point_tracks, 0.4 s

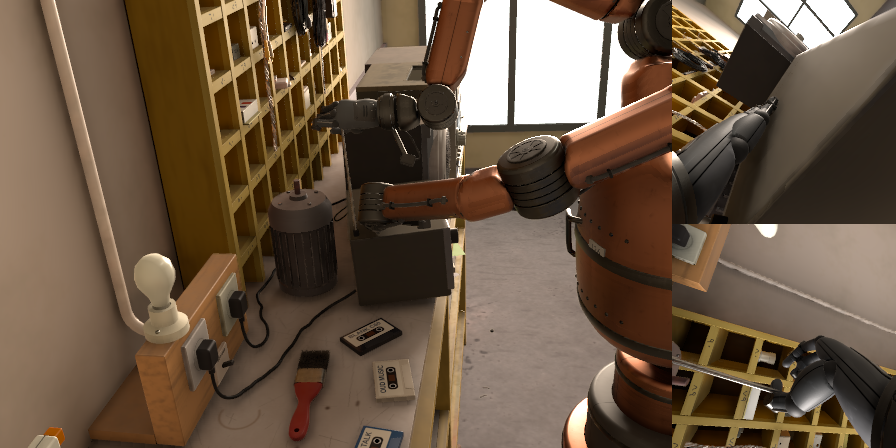R -23 -175 1278, -64 12 76, -77 -8 -63, 12, tips 15 22 90, 15 58 92, 6 37 62, -8 34 56. L 93 27 1404, 6 71 70, 5 70 -72, 25, tips 47 -87 62, 23 -121 81, 4 -129 85, -15 -120 84. Camera 1558, -9 -90 -42
0: (365.9, 112.5, 1.187)
1: (329.3, 129.9, 1.289)
2: (315.6, 127.0, 1.268)
3: (0.015, 0.022, 0.090)
4: (0.015, 0.058, 0.092)
5: (0.006, 0.037, 0.062)
6: (-0.008, 0.034, 0.056)
10: (379.6, 192.3, 1.320)
11: (381.7, 244.2, 1.388)
12: (379.6, 228.4, 1.420)
13: (0.047, -0.087, 0.062)
14: (0.023, -0.121, 0.081)
15: (0.004, -0.129, 0.085)
16: (-0.015, -0.120, 0.084)

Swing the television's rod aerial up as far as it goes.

0: (364.8, 94.3, 1.191)
1: (328.2, 114.4, 1.292)
2: (316.2, 111.5, 1.274)
3: (0.016, 0.027, 0.089)
5: (0.006, 0.037, 0.061)
10: (378.1, 191.8, 1.325)
11: (380.9, 242.3, 1.393)
12: (379.5, 233.2, 1.414)
13: (0.047, -0.087, 0.063)
14: (0.020, -0.114, 0.088)
15: (0.004, -0.117, 0.096)
16: (-0.016, -0.119, 0.084)
